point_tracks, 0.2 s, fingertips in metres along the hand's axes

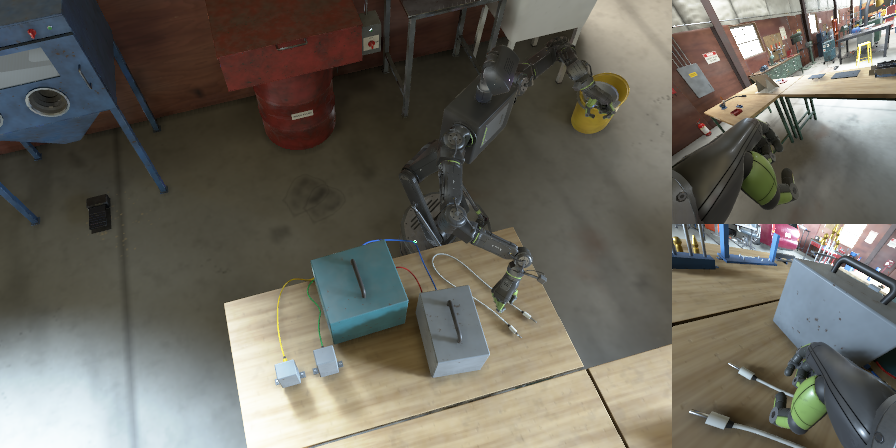R 662 321 2043, 23 67 71, -76 58 -29, 15, tips 17 26 106, 17 68 107, 7 44 74, -10 40 66, -21 40 59. L 1072 -429 2154, 14 81 57, -87 -17 46, 15, tips 17 -26 107, 17 -68 108, 6 -43 75, -10 -40 67, -21 -39 59. Base. Camera 2040, -6 -50 -86
0: (505.7, 287.8, 1.958)
1: (508.9, 302.9, 2.049)
2: (502.8, 308.6, 2.038)
3 thumb: (0.017, 0.026, 0.106)
4 index: (0.017, 0.068, 0.107)
5 middle: (0.007, 0.044, 0.074)
6 ring: (-0.010, 0.040, 0.066)
7 little: (-0.021, 0.040, 0.059)
10: (601.7, 90.0, 2.085)
11: (592.7, 117.7, 2.162)
12: (602.2, 118.4, 2.146)
13 thumb: (0.017, -0.026, 0.107)
14 index: (0.017, -0.068, 0.108)
15 middle: (0.006, -0.043, 0.075)
16 ring: (-0.010, -0.040, 0.067)
17 little: (-0.021, -0.039, 0.059)
base: (0.000, 0.000, 0.000)

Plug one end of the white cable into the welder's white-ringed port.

0: (510.5, 296.0, 1.962)
1: (513.8, 311.9, 2.049)
2: (507.3, 317.1, 2.040)
5 middle: (0.007, 0.043, 0.074)
16 ring: (-0.010, -0.040, 0.066)
